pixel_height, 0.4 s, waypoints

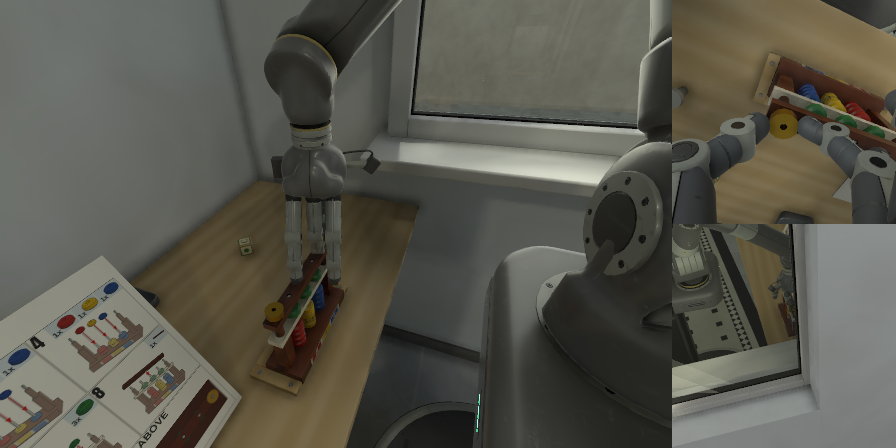R -44 336 430, -1 100 0, -5 0 -100, 24, tips 0 -25 176, 30 95 176, 0 22 178, -30 95 176. Base. Camera 511, -3 59 81, 100 5 0

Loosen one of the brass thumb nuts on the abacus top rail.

R319235174499556499510t500495500i500500500m500505500r500500500 B500500500
